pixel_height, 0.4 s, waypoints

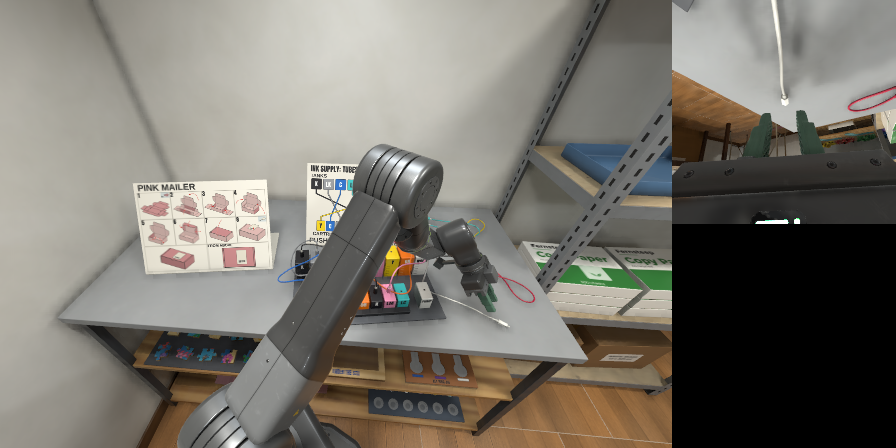R 420 612 423, 52 78 -33, 53 0 85, 28. Base. Head -38 39. Camera 681, 0 62 78, 100 0 0

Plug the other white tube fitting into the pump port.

R500319016500500498500 B500500500
